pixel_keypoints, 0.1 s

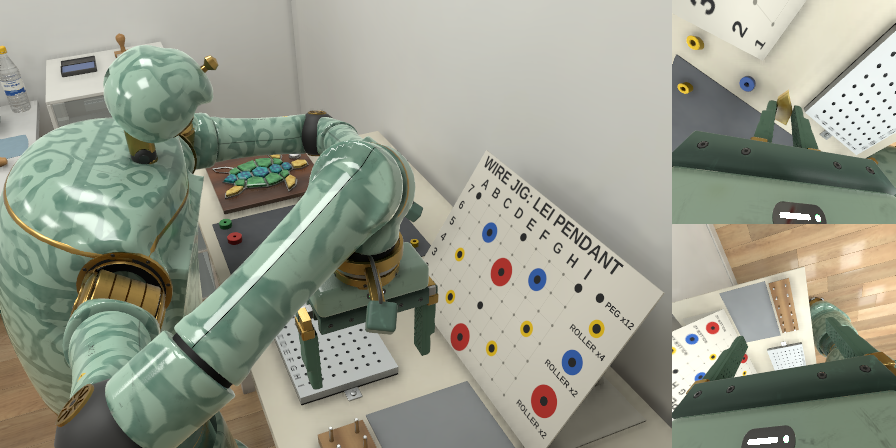R 35 139 680, 6 82 57, -94 24 -25, 110. L 69 72 1216, 8 83 55, -66 45 -60, 22. Base. Camera 812, -5 -83 -56

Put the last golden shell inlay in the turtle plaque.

R529563500588671500474725500 L517451542516537540523522540 B500500500
